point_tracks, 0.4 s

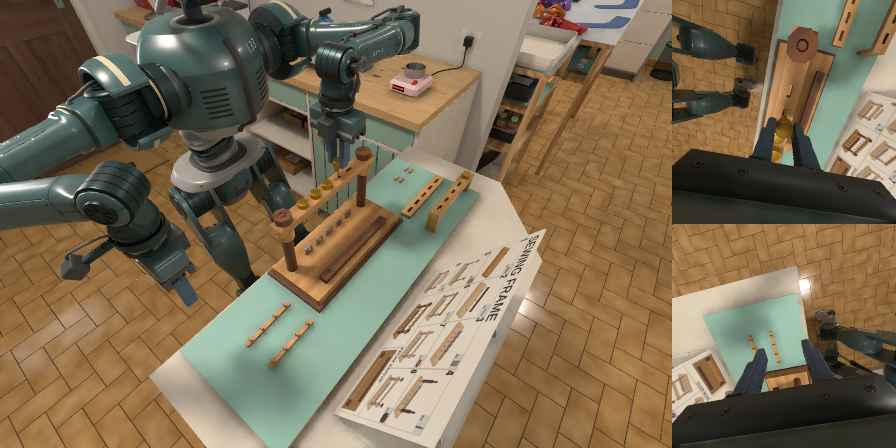R -258 105 546, 2 68 74, -78 -45 43, 48. L 4 -144 741, 2 67 74, 78 45 -43, 23. Base. Camera 712, -2 -68 -74
0: (146.4, 240.5, 0.458)
1: (190.4, 298.6, 0.532)
2: (166.5, 276.3, 0.561)
10: (336.0, 108.4, 0.652)
11: (344.5, 161.9, 0.732)
12: (329.5, 154.8, 0.750)
base: (0.000, 0.000, 0.000)

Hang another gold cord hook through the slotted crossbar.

0: (146.5, 240.5, 0.458)
1: (190.4, 298.7, 0.532)
2: (166.5, 276.4, 0.561)
10: (336.3, 122.2, 0.674)
11: (340.6, 170.7, 0.759)
12: (333.7, 167.4, 0.767)
